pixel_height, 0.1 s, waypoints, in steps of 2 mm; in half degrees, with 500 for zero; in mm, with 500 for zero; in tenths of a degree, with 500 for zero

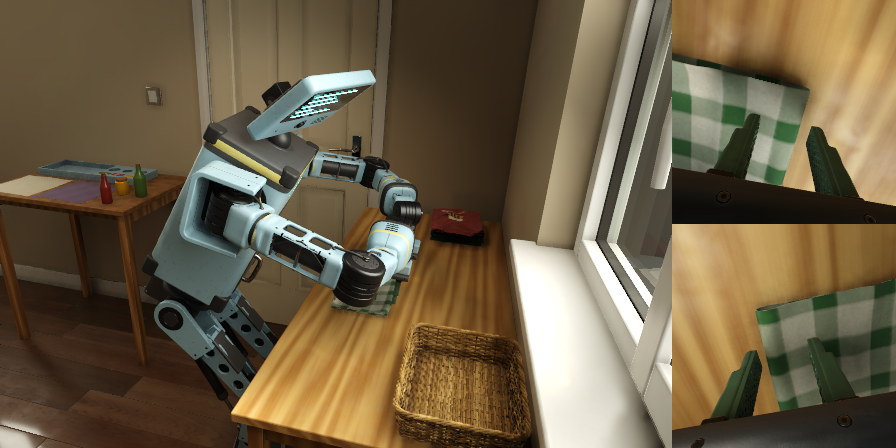R 160 694 1207, -9 100 2, -97 -9 24, 44. L 206 695 1354, -9 100 3, 96 9 -27, 44. Base. Camera 1508, 1 37 93, 100 -3 0

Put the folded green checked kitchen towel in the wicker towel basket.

R385297405500500499500 L396274405499500499500 B500500500
